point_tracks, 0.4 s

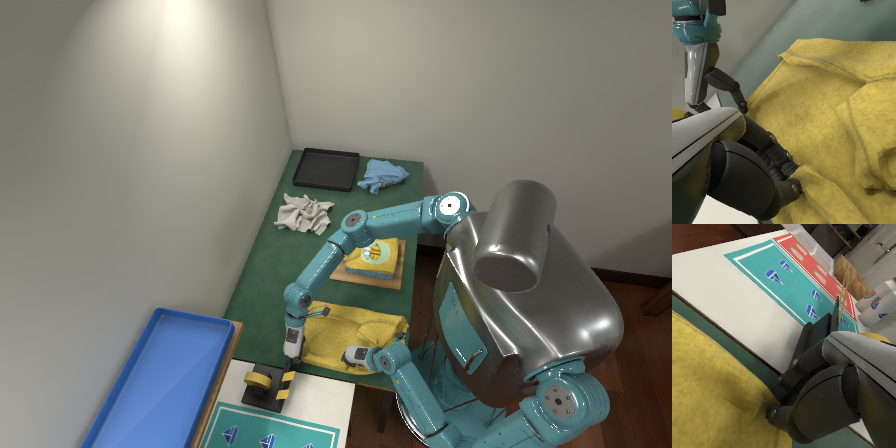R -121 420 1184, 4 63 77, -31 75 -59, 1, tips 16 41 122, 21 56 124, 4 58 124. L 69 434 1157, 4 62 79, 94 25 -25, 1, tips 16 -42 121, 21 -56 124, 4 -58 123. Base. Camera 1195, -5 -62 -78
0: (292.4, 339.7, 1.091)
1: (298.6, 351.0, 1.190)
2: (296.1, 357.3, 1.177)
3: (0.016, 0.041, 0.122)
4: (0.021, 0.056, 0.124)
5: (0.004, 0.058, 0.124)
10: (357.1, 348.2, 1.062)
11: (360.2, 362.8, 1.154)
12: (353.9, 360.5, 1.159)
13: (0.016, -0.042, 0.121)
14: (0.021, -0.056, 0.124)
15: (0.004, -0.058, 0.123)
base: (0.000, 0.000, 0.000)

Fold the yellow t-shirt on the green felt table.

0: (292.8, 339.0, 1.095)
1: (298.9, 350.4, 1.195)
2: (296.7, 356.3, 1.183)
3: (0.016, 0.046, 0.120)
4: (0.021, 0.052, 0.123)
5: (0.004, 0.056, 0.123)
10: (357.2, 348.9, 1.065)
11: (360.4, 363.4, 1.156)
12: (354.4, 361.2, 1.162)
13: (0.017, -0.046, 0.121)
14: (0.021, -0.053, 0.123)
15: (0.004, -0.058, 0.124)
